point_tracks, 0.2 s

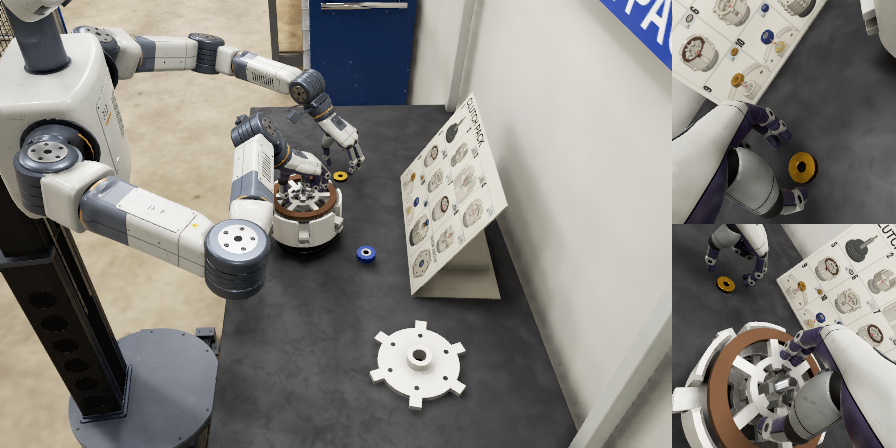R -76 -70 1274, 0 75 66, 85 -35 40, 67, tips 15 7 125, 23 89 126, 7 89 126, -10 43 56, -22 41 51. L 11 -156 1501, -1 74 68, -88 -32 34, 53, tips 15 -13 124, 23 -81 125, 6 -81 125, -10 -40 66, -22 -39 60. Base. Camera 939, 1 -74 -67
0: (298.8, 147.3, 1.194)
1: (284.1, 198.3, 1.257)
2: (317.8, 185.5, 1.291)
3: (0.015, 0.007, 0.125)
4: (0.023, 0.089, 0.126)
5: (0.007, 0.089, 0.126)
6: (-0.010, 0.043, 0.056)
7: (-0.022, 0.041, 0.051)
10: (339.9, 125.7, 1.420)
11: (327.1, 160.3, 1.513)
12: (351.5, 168.3, 1.488)
13: (0.015, -0.013, 0.124)
14: (0.023, -0.081, 0.125)
15: (0.006, -0.081, 0.125)
16: (-0.010, -0.040, 0.066)
17: (-0.022, -0.039, 0.060)
base: (0.000, 0.000, 0.000)

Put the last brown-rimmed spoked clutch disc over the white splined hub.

0: (299.0, 152.4, 1.203)
1: (287.2, 201.7, 1.268)
2: (315.1, 190.9, 1.297)
3: (0.016, 0.031, 0.122)
4: (0.022, 0.077, 0.125)
5: (0.006, 0.076, 0.124)
7: (-0.021, 0.041, 0.052)
10: (339.9, 125.7, 1.420)
11: (327.0, 160.3, 1.513)
12: (351.5, 168.3, 1.488)
13: (0.015, -0.012, 0.124)
17: (-0.021, -0.039, 0.060)
